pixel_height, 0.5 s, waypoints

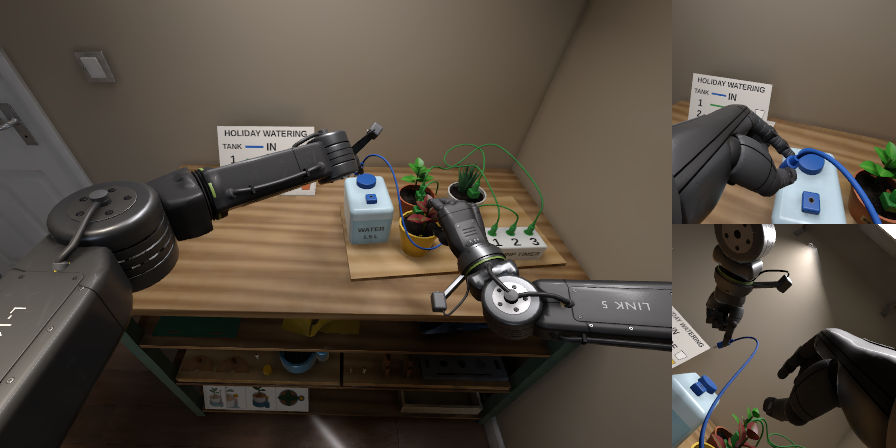R 172 364 409, -11 53 84, -24 -84 49, 14, tips 13 21 104, 13 58 106, 5 37 62, -8 34 55, -18 33 50. L 49 368 573, 56 73 39, 54 4 -84, 1, tips 8 -30 103, 15 -49 106, 6 -38 53, -9 -36 47, -18 -35 43. Base. Head -5 43. Camera 614, 0 68 73, 100 0 0

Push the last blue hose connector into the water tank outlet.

R431215250500501500501t500500500i500500499m500500500r500500500l500500499 L368167228508495480499t509491498i499509497m500500500r500500501l500500500 B500500500
